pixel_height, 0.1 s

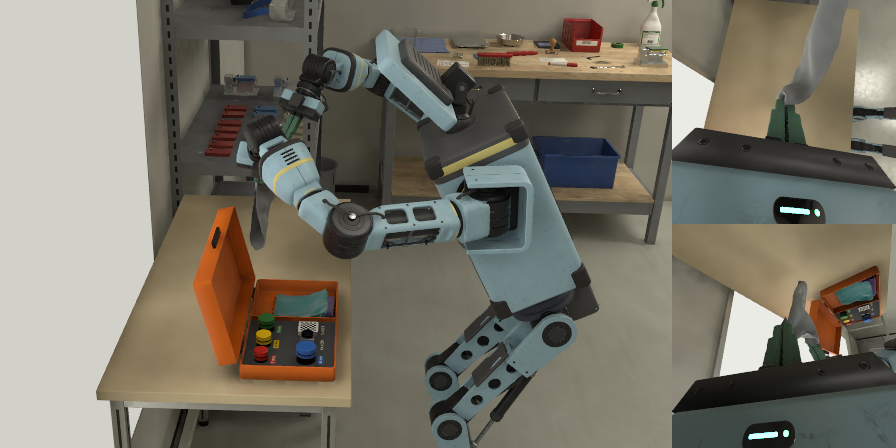R -115 753 2197, -41 78 -48, 86 14 -50, 2. L -169 795 2011, -10 77 64, 99 16 -4, 2. Base. Camera 1052, 1 41 91, 100 -3 0

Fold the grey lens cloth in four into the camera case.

R286138295502490499501 L260173267497509500499 B500500500
